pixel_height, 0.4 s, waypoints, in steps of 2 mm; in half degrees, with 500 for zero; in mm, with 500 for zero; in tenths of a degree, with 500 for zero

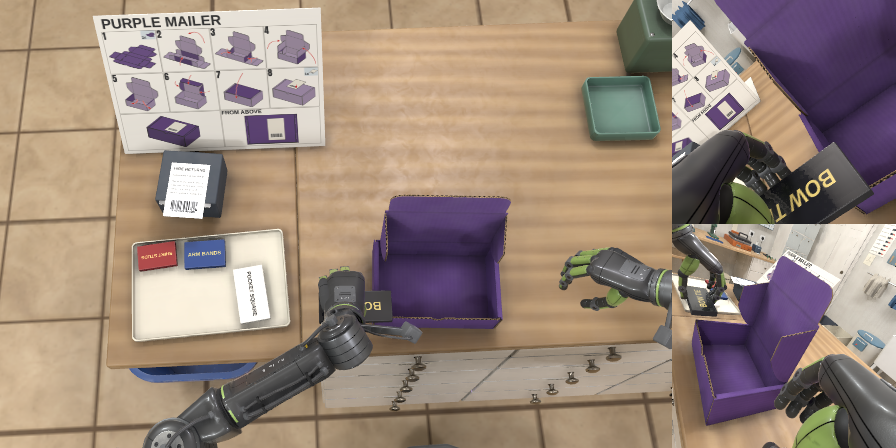R 417 1213 355, -35 94 -4, -70 -23 67, 32, tips 15 24 124, 21 70 125, 4 70 125, -13 71 122, -27 73 110. L 32 1268 350, 0 100 3, 1 3 -100, 50, tips 15 -11 125, 21 -76 125, 4 -76 125, -13 -76 122, -28 -72 109. Base. Camera 2286, 0 93 37, 100 0 0

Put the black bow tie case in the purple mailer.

R577292537500500500501t500500500i500500500m500501500r500500500l500500500 L414300509499503499485t500481498i500510499m500505499r500503500l500500500 B500500500
